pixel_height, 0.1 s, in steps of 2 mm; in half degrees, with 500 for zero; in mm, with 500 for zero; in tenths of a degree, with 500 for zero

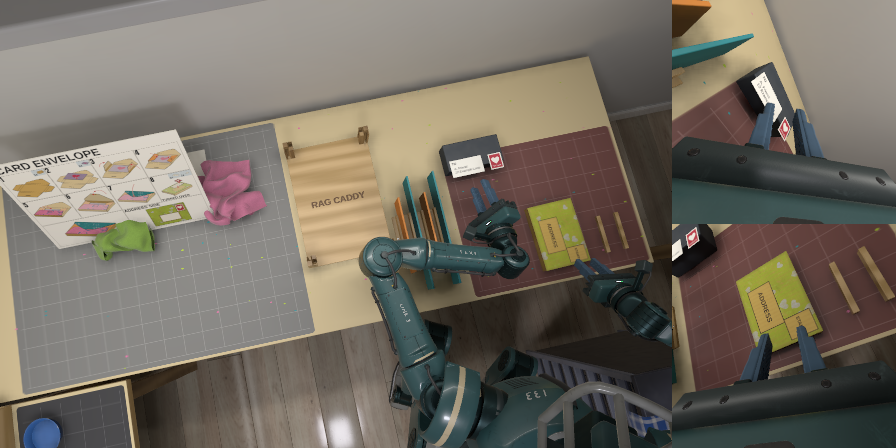R 620 1202 98, -17 77 62, 98 17 5, 33. L 359 1177 284, -18 38 91, 51 -75 41, 25. Base. Camera 2092, 0 99 16, 100 0 0

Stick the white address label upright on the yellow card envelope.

R582263446506490485498 L480188457500500500500 B500500500
